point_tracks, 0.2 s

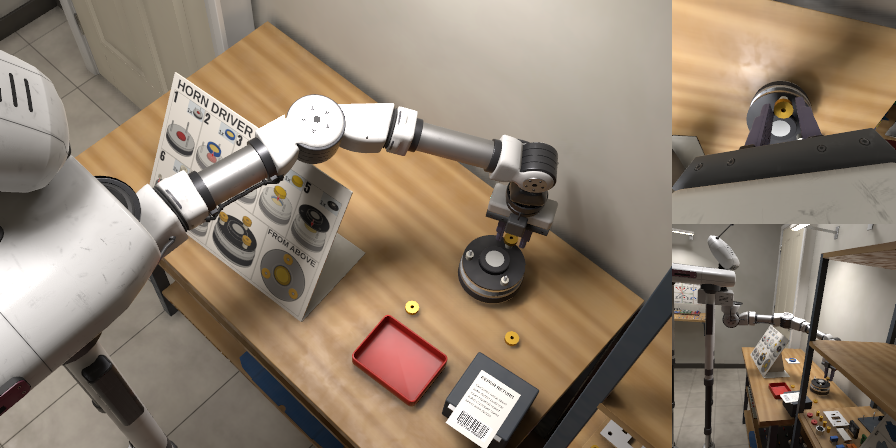R 324 24 1501, 1 51 86, 93 31 -20, 33. Base. Camera 2195, -1 -52 -85
0: (523.2, 201.0, 1.398)
1: (497.3, 231.5, 1.506)
2: (525.0, 240.6, 1.496)
base: (0.000, 0.000, 0.000)

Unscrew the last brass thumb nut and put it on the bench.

0: (522.7, 201.9, 1.398)
1: (500.5, 227.0, 1.512)
2: (521.3, 245.9, 1.491)
